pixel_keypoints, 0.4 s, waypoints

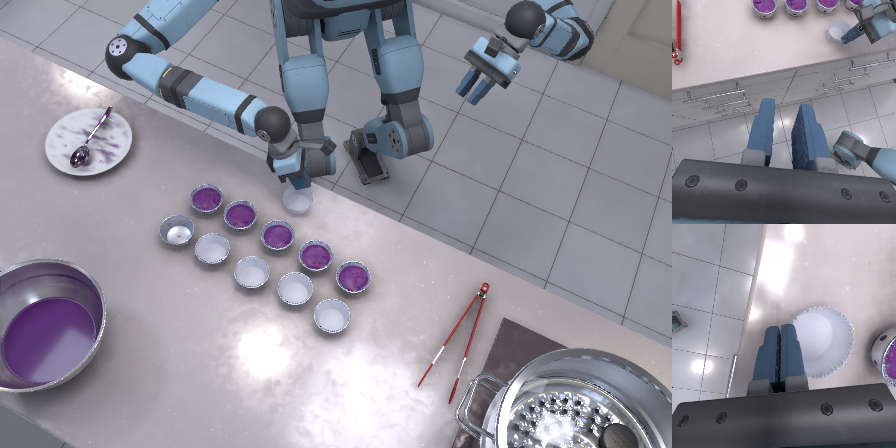R -78 -96 1448, 32 65 69, -2 74 -67, 1. L 269 -263 1284, -58 76 29, -67 -65 36, 20. Camera 1249, 6 -50 -86

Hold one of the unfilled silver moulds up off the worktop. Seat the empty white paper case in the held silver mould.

R445377500465426504464444495 L634254511592322510608339515
